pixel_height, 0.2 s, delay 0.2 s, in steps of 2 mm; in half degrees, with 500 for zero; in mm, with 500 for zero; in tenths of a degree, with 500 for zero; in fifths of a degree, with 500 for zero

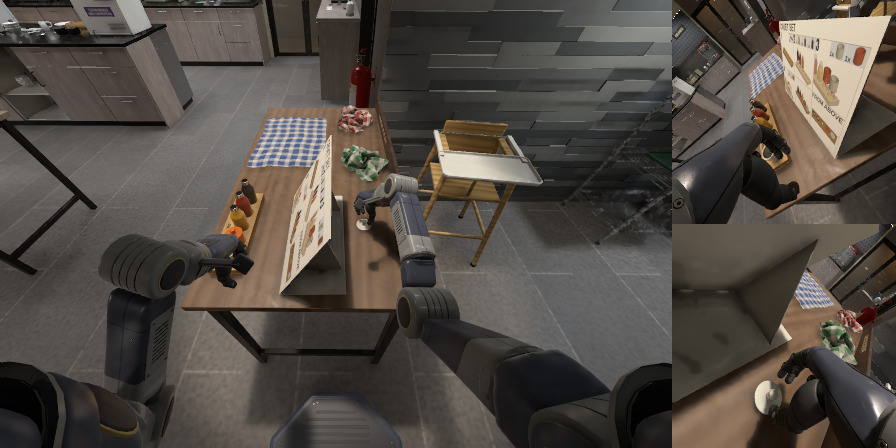R 100 608 567, 0 100 0, -44 0 90, 39, tips 15 20 124, 24 74 125, 6 74 125, -10 40 66, -22 39 60. L -219 468 271, 0 100 0, -1 0 -100, 40, tips 15 -19 124, 24 -74 126, 7 -75 125, -10 -40 66, -22 -39 60. Base. Head 0 49. Camera 1459, 0 75 66, 100 0 0

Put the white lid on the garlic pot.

R364217420500500500501t500500500i500500500m500500500r500500500l500500500 L235270496500500500499t500499500i500500500m500500500r500500500l501500500 B500500500 E500500
